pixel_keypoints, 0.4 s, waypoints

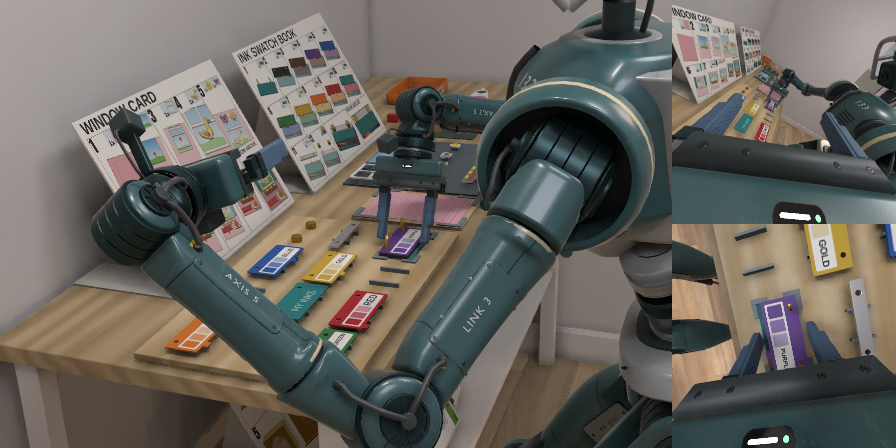R 108 16 1603, -13 99 -5, -93 -10 36, 61. L -116 -63 1082, 31 -30 90, 89 -24 -39, 110. Base. Camera 652, -5 -93 -37

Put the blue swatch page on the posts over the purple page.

R572374492587489492539481492 L344457500 B500500500
